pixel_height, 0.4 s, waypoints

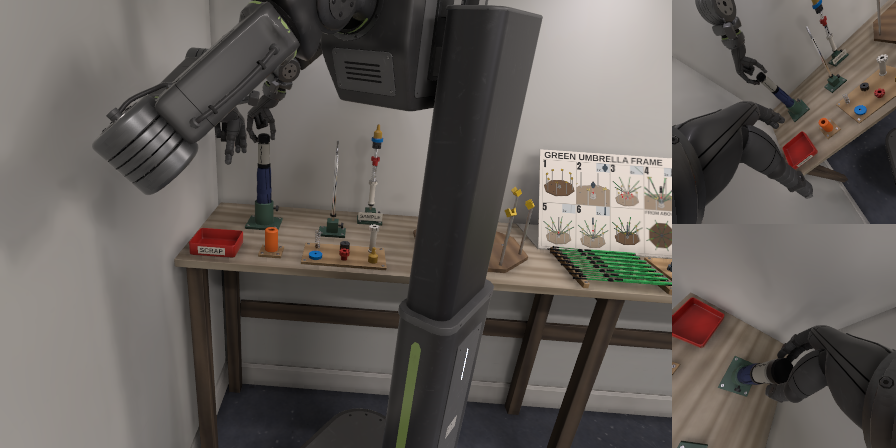R -187 276 1247, 22 97 -6, -94 23 27, 38, tips 12 14 105, 20 65 106, 5 65 106, -8 34 55, -18 34 49. L -200 243 922, 0 100 0, -6 0 -100, 81, tips 13 11 103, 20 -89 104, 5 -90 105, -8 -34 55, -18 -33 50. Base. Camera 545, 2 39 92, 100 -6 0

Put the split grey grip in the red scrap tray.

R263136269501622501499t500500500i501500500m500501500r500500500l501499501 L234153302500501501500t500500500i500500500m500500500r500500501l501500501 B501500500
